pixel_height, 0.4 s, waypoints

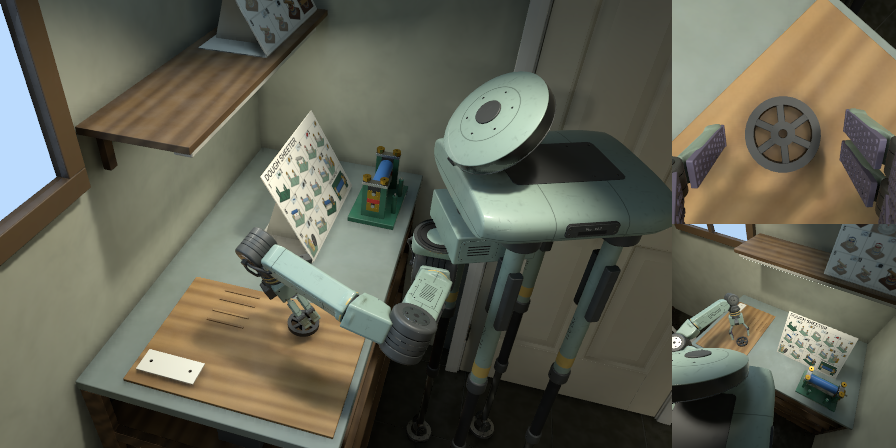R -55 998 967, 37 91 20, 47 0 -88, 90. Base. Camera 1082, 2 61 79, 100 -3 0

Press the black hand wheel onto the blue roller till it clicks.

R300320032 B500500500
